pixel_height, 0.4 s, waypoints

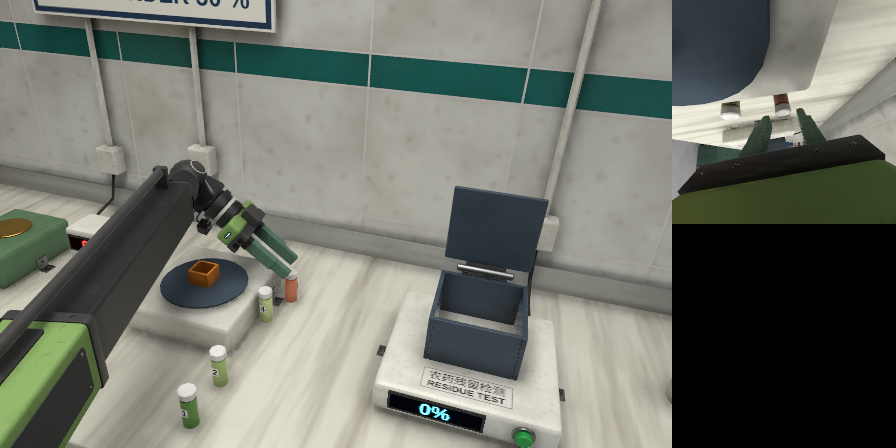R -82 563 881, 75 65 -14, 18 0 98, 44. Camera 651, 1 47 88, 100 -3 0

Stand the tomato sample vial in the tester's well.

R291277056504500520494
